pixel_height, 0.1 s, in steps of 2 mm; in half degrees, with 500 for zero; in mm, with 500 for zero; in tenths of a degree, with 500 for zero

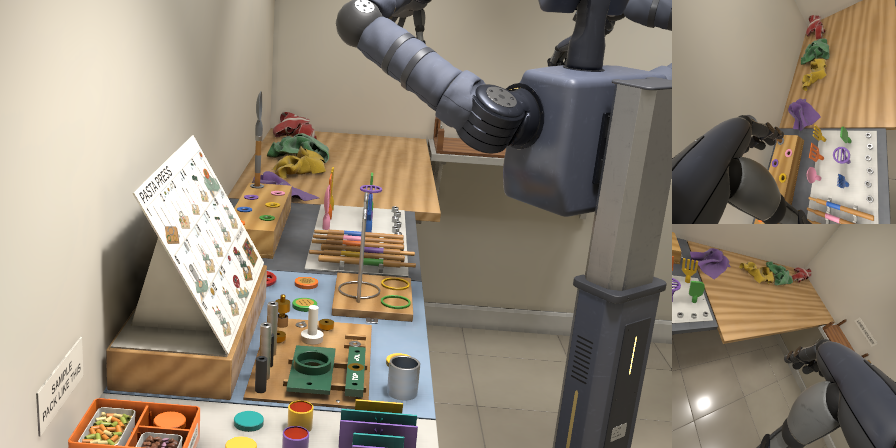R 604 301 2203, 0 100 0, -57 0 82, 96, tips 15 -12 123, 21 106 124, 4 106 125, -13 107 122, -28 104 102. L 180 231 2088, 0 100 0, 57 0 -82, 96, tips 15 12 123, 21 -106 124, 4 -106 125, -13 -107 122, -28 -104 102. Base. Camera 1521, 2 31 95, 100 -6 0

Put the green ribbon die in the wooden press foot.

R564079610 L404047645 B500500571
